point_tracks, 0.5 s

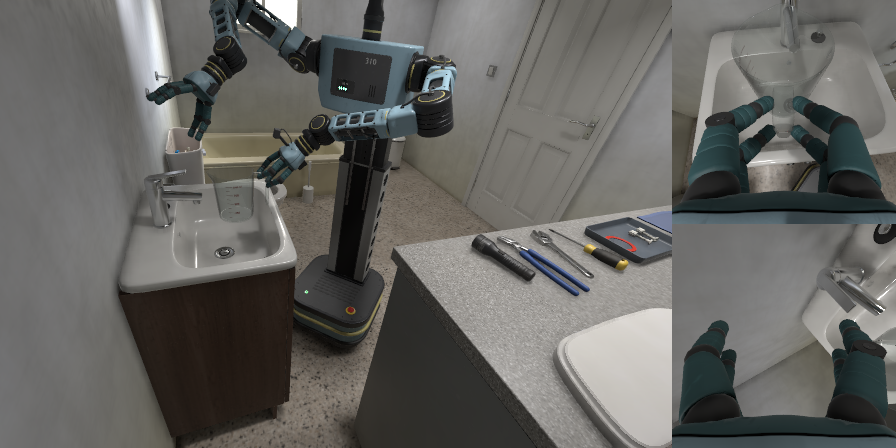R -402 -270 796, -55 81 -18, 33 41 85, 112, tips 19 -66 131, 19 66 131, -19 66 131, -19 -66 131. L -210 -139 936, -79 59 14, -25 -53 81, 16, tips 19 15 131, 19 -17 131, -19 -17 131, -19 15 131. Camera 695, 11 -84 -54
0: (205.9, 81.7, 0.817)
1: (155.1, 96.9, 0.739)
2: (194.7, 133.4, 0.852)
3: (0.019, -0.066, 0.131)
4: (0.019, 0.066, 0.131)
5: (-0.019, 0.066, 0.131)
6: (-0.019, -0.066, 0.131)
10: (295.5, 151.0, 0.919)
11: (263.9, 173.8, 0.950)
12: (264.8, 178.8, 0.921)
13: (0.019, 0.015, 0.131)
14: (0.019, -0.017, 0.131)
15: (-0.019, -0.017, 0.131)
16: (-0.019, 0.015, 0.131)

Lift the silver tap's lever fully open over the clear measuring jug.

0: (206.1, 81.6, 0.817)
1: (155.3, 96.9, 0.740)
2: (194.9, 133.4, 0.852)
10: (288.3, 151.2, 0.934)
11: (257.6, 173.3, 0.966)
12: (257.4, 176.1, 0.949)
13: (0.019, -0.001, 0.124)
14: (0.019, 0.007, 0.119)
15: (-0.019, 0.007, 0.120)
16: (-0.019, -0.007, 0.120)
